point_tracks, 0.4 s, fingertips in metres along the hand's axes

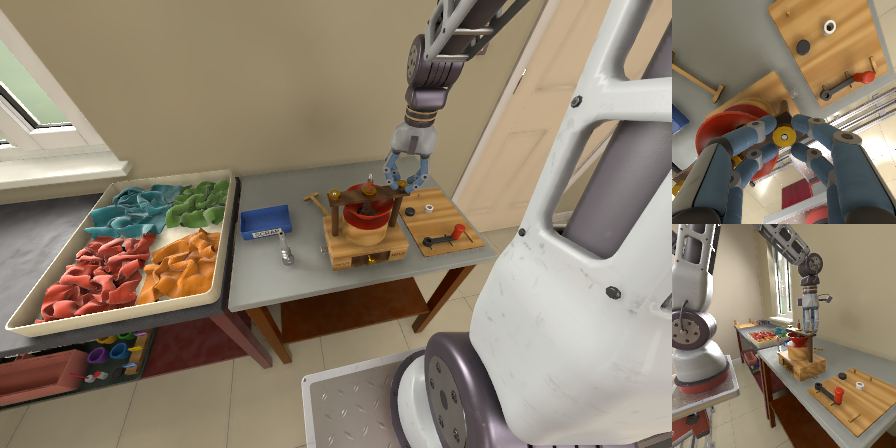R 169 -107 577, 0 68 73, 95 23 -22, 16, tips 18 -15 147, 18 16 147, -18 16 146, -18 -16 147. Camera 583, 0 -68 -73
0: (414.1, 134.5, 0.489)
1: (395.0, 179.1, 0.581)
2: (409.2, 181.8, 0.573)
3 thumb: (0.018, -0.015, 0.147)
4 index: (0.018, 0.016, 0.147)
5 middle: (-0.018, 0.016, 0.146)
6 ring: (-0.018, -0.016, 0.147)

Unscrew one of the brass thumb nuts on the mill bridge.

0: (413.8, 135.3, 0.491)
1: (398.1, 177.1, 0.590)
2: (405.6, 185.1, 0.567)
3 thumb: (0.019, -0.016, 0.147)
5 middle: (-0.018, 0.016, 0.147)
